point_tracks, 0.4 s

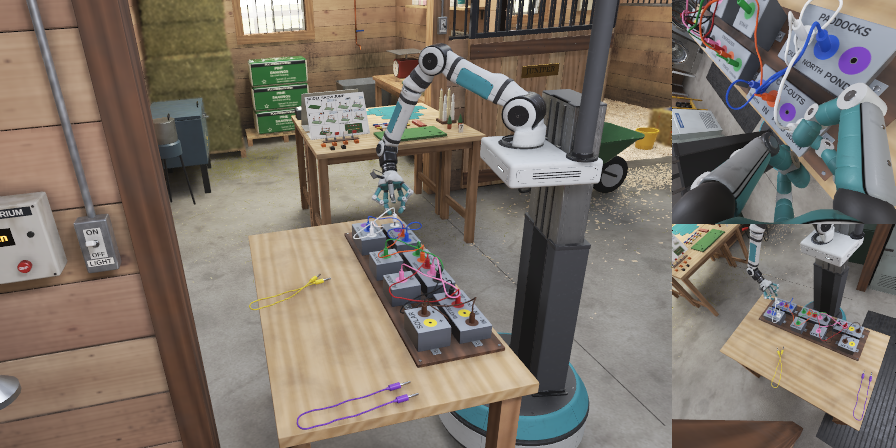R 225 -61 1940, 8 95 -31, 22 29 93, 49, tips 0 28 101, 26 -8 109, 21 28 147, -20 28 146, -26 -8 108. Base. Camera 891, -5 -91 -42
0: (389.7, 178.7, 1.977)
1: (392.2, 204.4, 1.908)
2: (394.2, 210.0, 1.972)
3: (0.000, 0.028, 0.101)
4: (0.026, -0.008, 0.109)
5: (0.021, 0.028, 0.147)
6: (-0.020, 0.028, 0.146)
7: (-0.026, -0.008, 0.108)
base: (0.000, 0.000, 0.000)

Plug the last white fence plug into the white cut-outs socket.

0: (390.1, 174.1, 1.939)
1: (393.2, 204.6, 1.902)
2: (393.3, 205.4, 1.970)
3: (0.000, 0.028, 0.100)
5: (0.021, 0.028, 0.146)
7: (-0.026, -0.008, 0.109)
